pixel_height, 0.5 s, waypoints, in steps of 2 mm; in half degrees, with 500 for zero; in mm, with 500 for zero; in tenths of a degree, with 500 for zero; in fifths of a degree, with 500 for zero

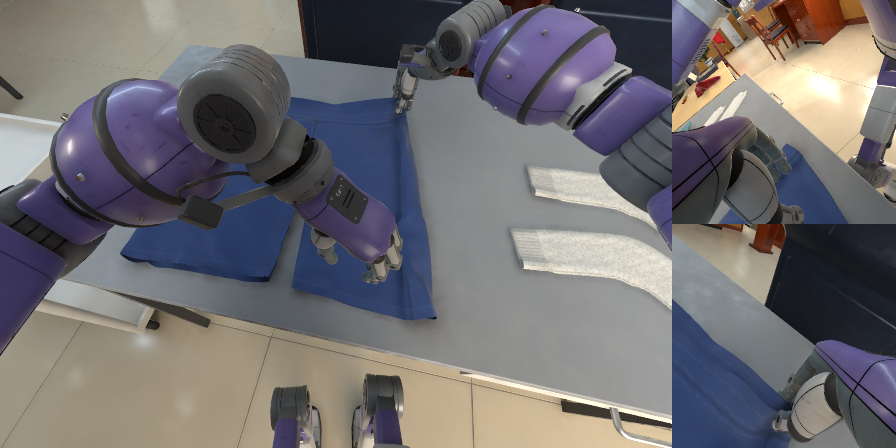R 138 387 528, -14 99 -2, -10 0 99, 0, tips 13 38 124, 22 49 125, 3 48 126, -12 47 122. L 19 326 128, 0 100 0, -93 0 38, 36, tips 15 -21 124, 21 -73 125, 4 -72 125, -13 -73 122. Base. Head 0 60. Camera 1190, 0 87 50, 100 0 0

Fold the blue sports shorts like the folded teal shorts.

R394103402500505499501t508544473i495473485m502485491r500501500 L349263432t500500500i499500500m500500500r500500500 B489464525 E500499
